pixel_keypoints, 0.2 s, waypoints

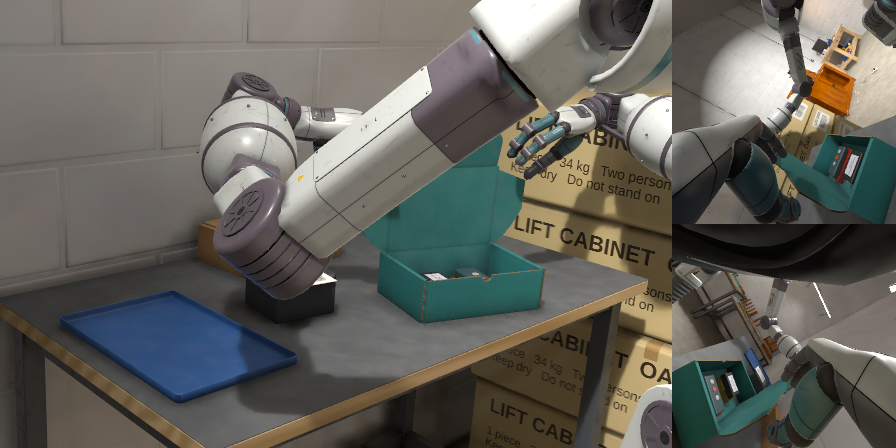R 372 -119 1706, -73 67 12, -42 -30 -86, 66, tips 21 15 153, 30 101 154, 6 102 154. L 52 -96 1553, 42 59 69, -90 39 21, 67, tips 21 -14 153, 30 -101 154, 6 -102 154. Base. Camera 571, 6 -96 -27

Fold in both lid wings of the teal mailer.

R734348500692421503684401498t500500500i500500500m500500500 L501354500505435502552408498t500500500i500500500m500501500
